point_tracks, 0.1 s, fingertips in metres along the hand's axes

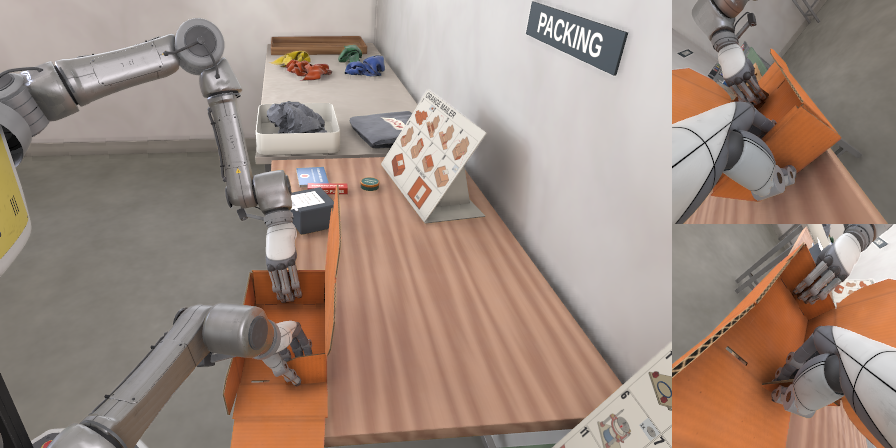R -73 281 966, 38 83 42, 10 -48 87, 0, tips 17 43 134, 25 54 135, 7 57 133, -11 60 131. L -111 149 1176, 21 87 45, -4 -45 89, 17, tips 17 -41 131, 25 -74 136, 7 -74 137, -12 -73 132. Base. Camera 756, 1 -86 -51
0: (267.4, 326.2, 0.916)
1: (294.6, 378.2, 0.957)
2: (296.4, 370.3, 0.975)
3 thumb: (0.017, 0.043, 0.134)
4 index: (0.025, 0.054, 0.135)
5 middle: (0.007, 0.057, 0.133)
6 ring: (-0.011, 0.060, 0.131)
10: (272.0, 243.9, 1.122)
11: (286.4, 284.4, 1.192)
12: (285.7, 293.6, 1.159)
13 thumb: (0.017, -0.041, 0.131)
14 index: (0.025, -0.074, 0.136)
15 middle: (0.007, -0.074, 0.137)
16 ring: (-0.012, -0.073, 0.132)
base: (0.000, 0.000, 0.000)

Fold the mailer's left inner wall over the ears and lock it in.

0: (270.2, 337.8, 0.924)
1: (295.4, 390.1, 0.964)
2: (297.4, 382.1, 0.981)
3 thumb: (0.023, 0.085, 0.108)
4 index: (0.019, 0.031, 0.122)
5 middle: (0.006, 0.046, 0.128)
6 ring: (-0.011, 0.055, 0.129)
10: (272.9, 239.8, 1.145)
11: (286.0, 282.6, 1.206)
12: (285.4, 287.8, 1.186)
13 thumb: (0.018, -0.058, 0.124)
14 index: (0.023, -0.052, 0.130)
15 middle: (0.006, -0.057, 0.131)
16 ring: (-0.012, -0.066, 0.130)
